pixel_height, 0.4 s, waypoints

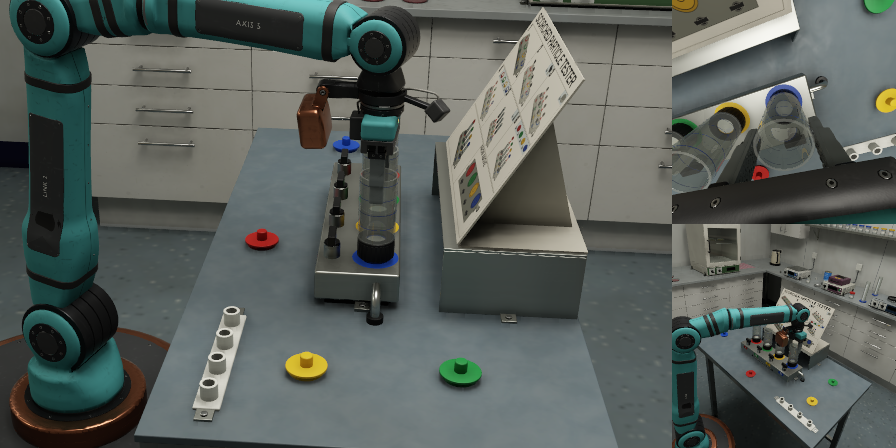R 77 572 1298, 0 100 -1, -15 0 -99, 58. Base. Camera 753, 1 44 90, 100 -2 0

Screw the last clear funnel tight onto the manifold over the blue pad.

R378186181500500500514 B500500500
